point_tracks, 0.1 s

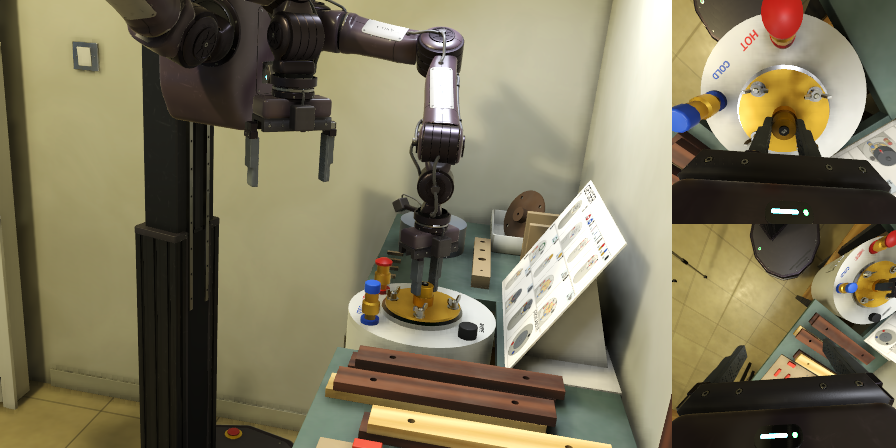R -72 -75 1075, -7 95 31, 88 -9 47, 110. L 173 122 1365, -6 95 32, 84 -12 53, 32. Base. Camera 1430, 6 -95 -31
0: (292.0, 96.2, 1.038)
1: (248.8, 177.0, 1.045)
2: (325.5, 172.1, 1.106)
10: (429.9, 227.6, 1.328)
11: (433.7, 283.3, 1.379)
12: (413.2, 287.8, 1.352)
base: (0.000, 0.000, 0.000)

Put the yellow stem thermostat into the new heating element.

0: (292.1, 96.1, 1.038)
1: (248.8, 176.9, 1.045)
2: (325.6, 172.0, 1.106)
10: (430.4, 228.8, 1.329)
11: (438.1, 283.4, 1.387)
12: (408.6, 289.9, 1.347)
